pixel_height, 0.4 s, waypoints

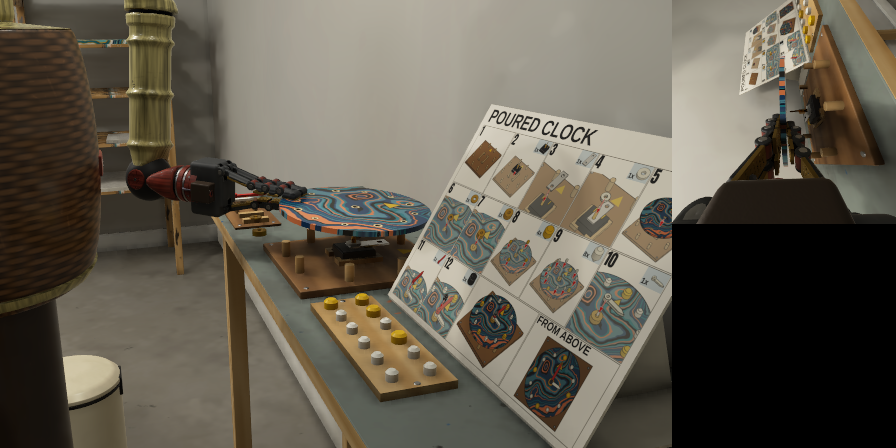R -75 270 1116, 93 5 -37, -5 100 3, 8. Base. Camera 369, 0 27 96, 100 1 0

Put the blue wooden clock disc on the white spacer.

R289223057499501499492 B500500500
